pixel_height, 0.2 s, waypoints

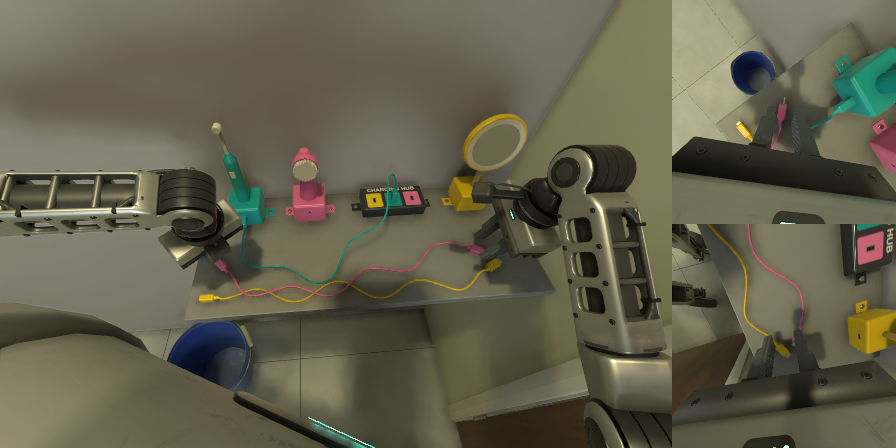R 269 432 288, -12 98 17, -4 -18 98, 28. L -230 456 287, -24 94 23, 69 0 72, 24. Base. Camera 513, 0 79 61, 100 0 0

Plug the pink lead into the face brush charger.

R490238080496517508500 B500500500
